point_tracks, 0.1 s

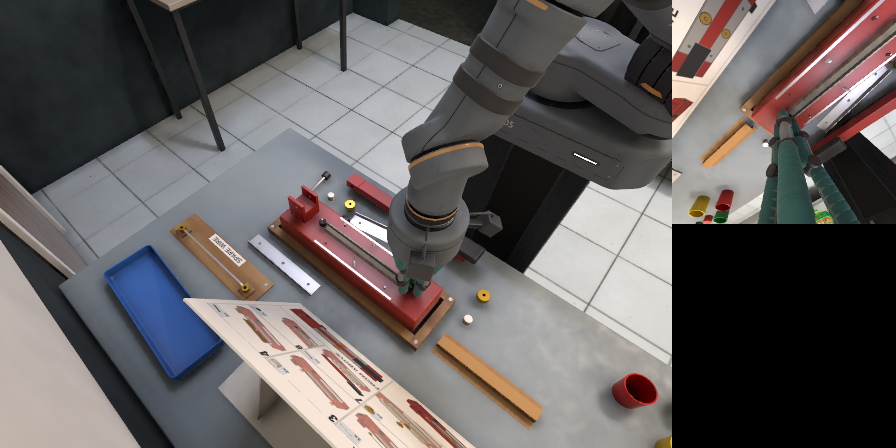R 126 101 652, 4 59 80, -73 -53 43, 12. Base. Camera 665, -3 -59 -80
0: (420.1, 244.1, 0.555)
1: (418.3, 289.4, 0.645)
2: (402.7, 277.9, 0.659)
base: (0.000, 0.000, 0.000)

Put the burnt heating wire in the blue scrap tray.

0: (420.9, 243.6, 0.555)
1: (416.0, 287.0, 0.647)
2: (406.2, 279.8, 0.655)
